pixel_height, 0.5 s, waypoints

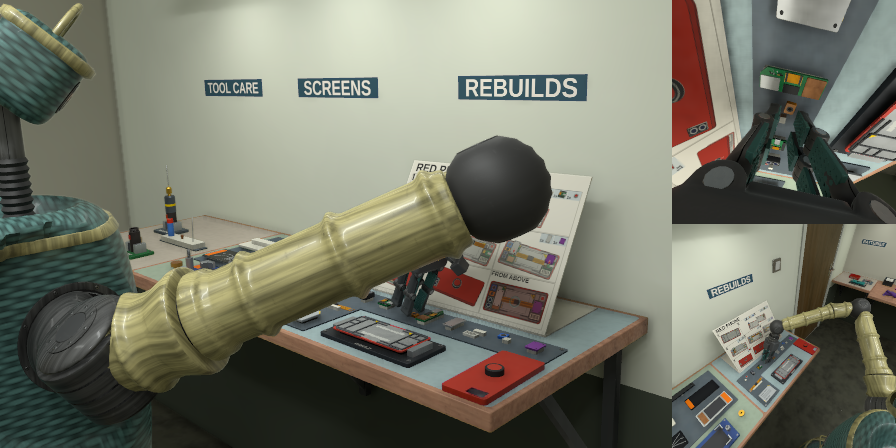R 122 460 1317, -25 91 32, -79 0 -61, 21. Camera 494, -1 23 97, 100 4 0

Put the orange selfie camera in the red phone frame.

R408300030500500500488
